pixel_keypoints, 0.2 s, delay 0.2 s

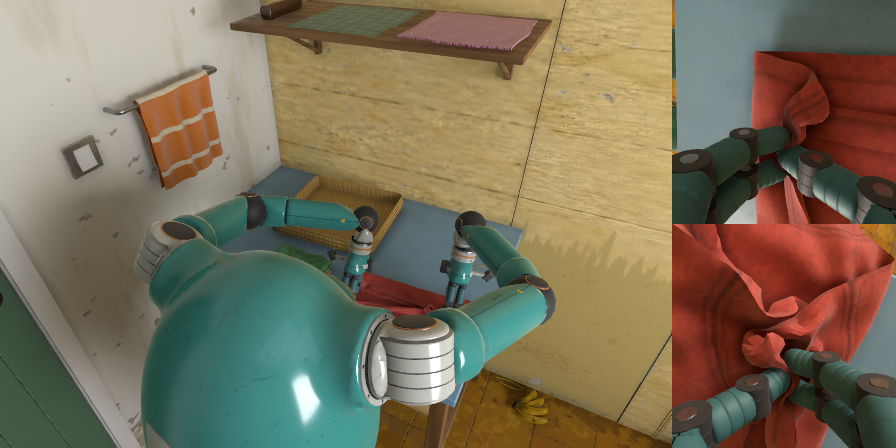R 291 223 1176, -15 94 31, -14 29 -95, 0, tips 0 -5 143, 12 8 146, -12 9 146. L 38 211 1232, -16 95 27, 38 -19 90, 0, tips 0 5 142, 12 -5 144, -12 -4 144. Base. Camera 1718, -4 -80 -60

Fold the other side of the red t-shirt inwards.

R622564500610623503611631497t500491503i500504501m500503501 L520553500515611504510617495t500511504i500491503m500490503 B500500500
